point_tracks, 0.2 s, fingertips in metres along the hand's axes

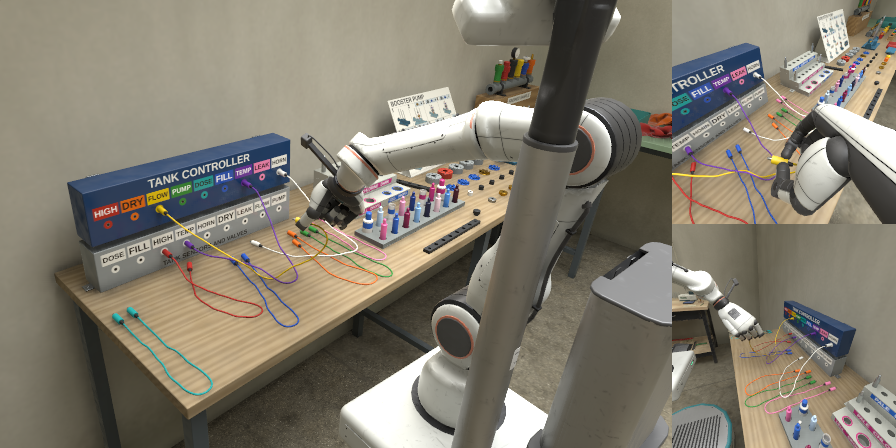R -75 4 1197, -60 68 42, 32 -28 91, 0, tips 25 52 154, 26 80 156, 9 64 89, -15 61 79, -31 59 72. Base. Camera 746, 6 -88 -46
0: (333.8, 187.9, 1.147)
1: (301.0, 225.9, 1.188)
2: (304.3, 223.5, 1.206)
3 thumb: (0.025, 0.052, 0.154)
4 index: (0.026, 0.080, 0.156)
5 middle: (0.009, 0.064, 0.089)
6 ring: (-0.015, 0.061, 0.079)
7 little: (-0.031, 0.059, 0.072)
base: (0.000, 0.000, 0.000)

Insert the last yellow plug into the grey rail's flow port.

0: (342.5, 187.3, 1.198)
1: (311.1, 222.8, 1.244)
2: (314.7, 220.7, 1.262)
3 thumb: (0.026, 0.063, 0.148)
4 index: (0.028, 0.069, 0.151)
5 middle: (0.009, 0.063, 0.090)
6 ring: (-0.015, 0.062, 0.079)
7 little: (-0.030, 0.059, 0.072)
